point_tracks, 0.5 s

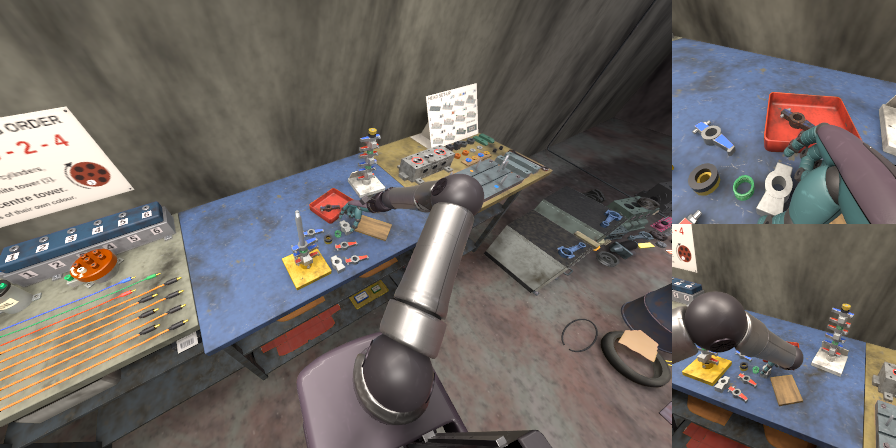R 45 -7 999, -43 76 48, -50 -65 58, 50, tips 15 2 124, 15 91 126, 6 43 74, -10 40 66, -21 39 60. Base. Head -19 48. Camera 1638, 0 -66 -75
0: (359.5, 198.0, 0.941)
1: (350.1, 226.8, 0.979)
2: (341.3, 216.0, 1.019)
3: (0.015, 0.002, 0.124)
4: (0.015, 0.091, 0.126)
5: (0.006, 0.043, 0.074)
6: (-0.010, 0.040, 0.066)
7: (-0.021, 0.039, 0.060)
base: (0.000, 0.000, 0.000)
head: (-0.340, 0.843)

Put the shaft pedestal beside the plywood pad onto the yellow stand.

0: (358.9, 202.5, 0.959)
1: (349.2, 229.9, 0.999)
2: (341.7, 220.6, 1.034)
3: (0.015, 0.010, 0.124)
4: (0.015, 0.085, 0.126)
5: (0.007, 0.044, 0.074)
head: (-0.338, 0.843)
